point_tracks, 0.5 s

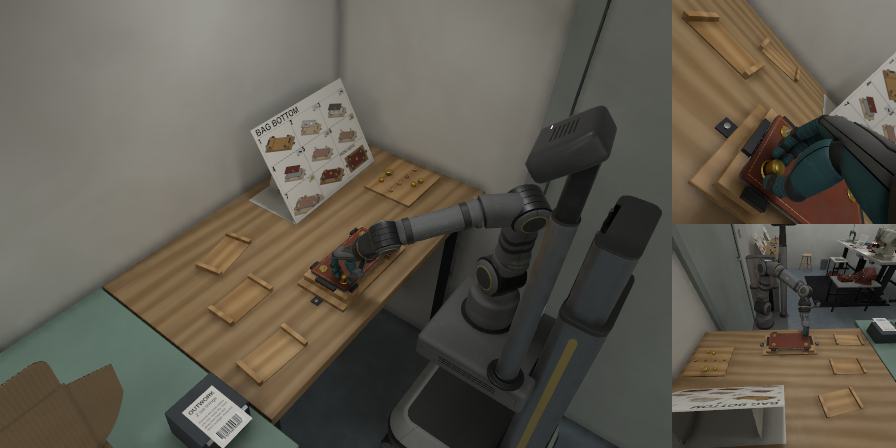R 20 130 1307, 0 76 65, -73 -44 52, 20, tips 12 23 104, 20 55 106, 5 56 106. Base. Camera 1006, 1 -76 -65
0: (343.7, 239.6, 1.229)
1: (349.1, 279.1, 1.297)
2: (337.2, 271.1, 1.317)
3: (0.012, 0.023, 0.104)
4: (0.020, 0.055, 0.106)
5: (0.005, 0.056, 0.106)
base: (0.000, 0.000, 0.000)

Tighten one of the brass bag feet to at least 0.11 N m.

0: (344.0, 239.5, 1.229)
1: (350.7, 273.2, 1.312)
2: (335.5, 276.6, 1.302)
4: (0.020, 0.056, 0.106)
